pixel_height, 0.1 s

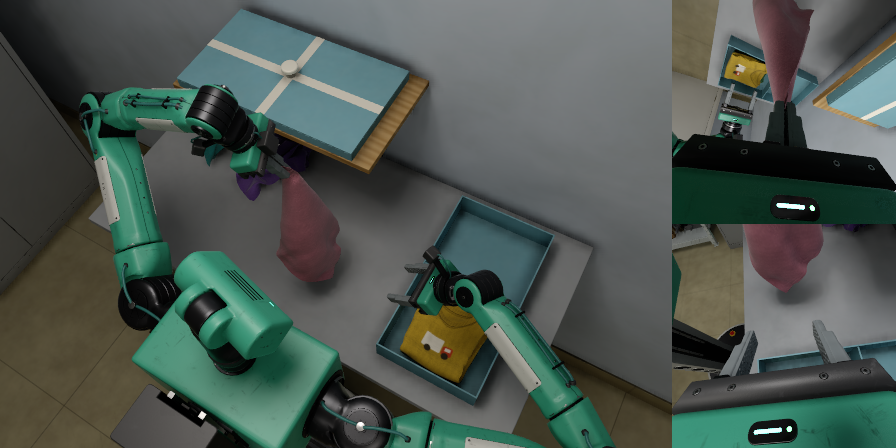R 51 1194 539, -66 64 40, 52 0 86, 69. L -178 945 675, 44 90 3, 17 -11 98, 2. Base. Camera 1452, -7 86 50, 100 8 0

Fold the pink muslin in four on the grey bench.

R401282258 L282170507500500500498 B500500500
